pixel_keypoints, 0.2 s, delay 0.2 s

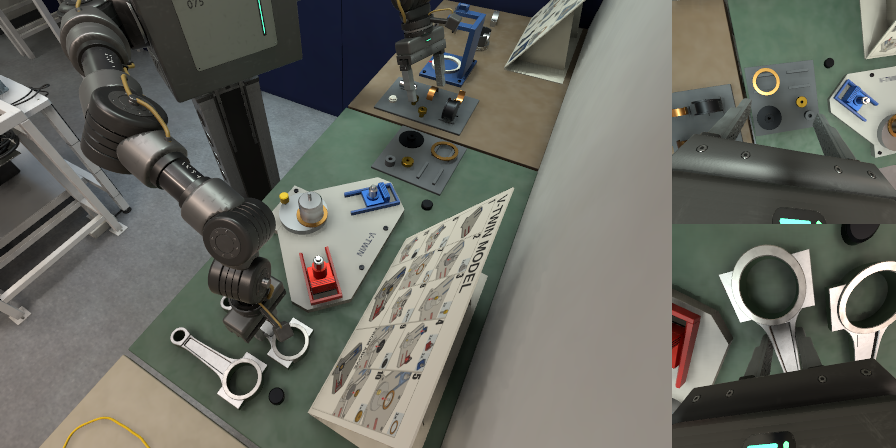R -140 202 711, 2 59 80, -53 69 -49, 32. L 217 -325 858, 28 79 54, -79 51 -35, 87. Base. Camera 705, -3 -59 -81

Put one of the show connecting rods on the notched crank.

R413585431430622430423636452 L581216500573310500604284500 B500500500
